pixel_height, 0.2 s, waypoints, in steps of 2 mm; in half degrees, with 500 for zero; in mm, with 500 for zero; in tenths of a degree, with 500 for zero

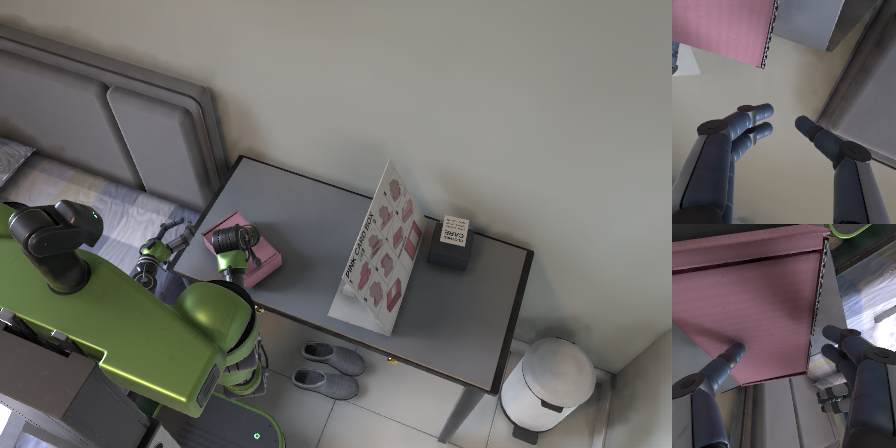R -282 1538 912, -32 92 22, -74 -10 -66, 84, tips 0 -52 145, 12 50 147, -12 49 147. L -443 1515 988, 62 -4 78, -76 22 61, 23, tips 0 21 145, 12 -20 147, -12 -20 146. Base. Camera 1633, 1 84 55, 100 -1 0

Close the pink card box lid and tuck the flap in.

R235252044496500504501t500499501i500501500m500501500 L183224059500500500499t500500500i500500500m500500500 B500500500
